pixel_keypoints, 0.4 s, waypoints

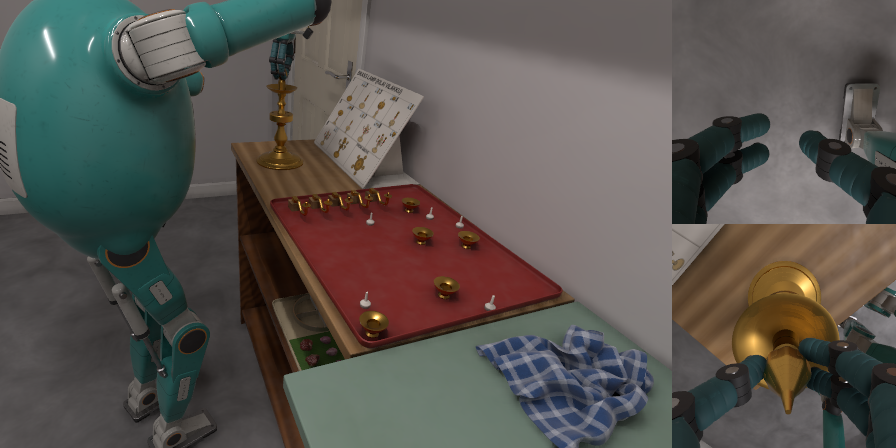R -154 -439 1248, -10 87 48, -29 43 -85, 22, tips 0 -20 145, 12 18 146, -12 21 146. L -673 120 1527, -8 87 48, 70 39 -60, 20, tips 0 19 146, 12 -18 147, -12 -18 147. Base. Camera 1314, 8 -88 -48

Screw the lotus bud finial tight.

R448208499451275490443275509t500523490i500484494m500481493 L307505500315553498308544502t500500500i500500500m500500500 B500500500
